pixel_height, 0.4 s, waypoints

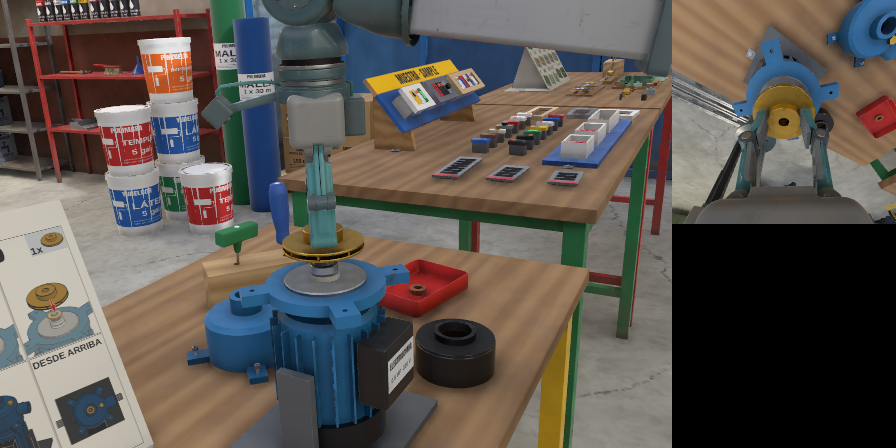R -25 201 609, 0 100 0, -8 0 100, 40. Base. Camera 451, -2 31 95, 100 5 0

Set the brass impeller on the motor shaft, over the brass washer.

R321224251500520500490 B500500500
